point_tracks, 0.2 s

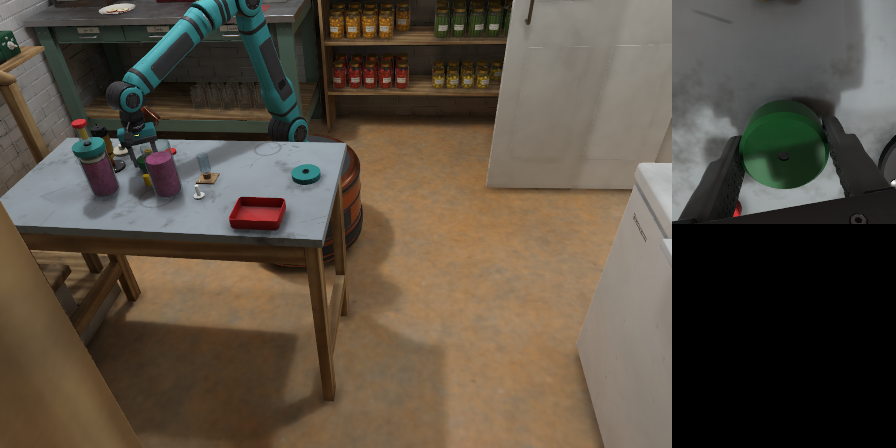R -626 -209 1679, 6 78 62, -93 27 -24, 57. Base. Camera 1674, -6 -78 -62
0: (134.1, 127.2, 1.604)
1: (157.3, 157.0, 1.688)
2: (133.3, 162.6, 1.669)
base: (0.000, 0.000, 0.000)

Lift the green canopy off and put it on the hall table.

0: (136.1, 131.9, 1.616)
1: (158.1, 161.7, 1.699)
2: (135.6, 166.8, 1.681)
